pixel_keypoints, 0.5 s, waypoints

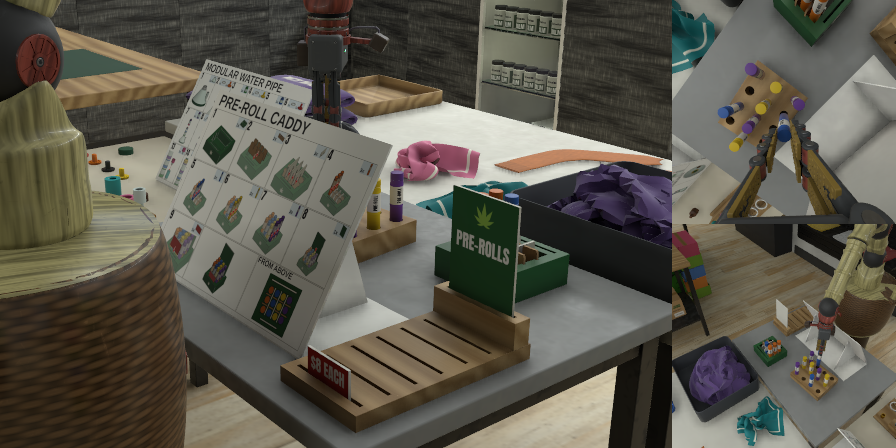R -12 -128 1546, 0 94 34, -13 34 -93, 20. Base. Camera 598, 0 -94 -35

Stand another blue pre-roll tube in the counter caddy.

R493236492495345491493352494 B500500500
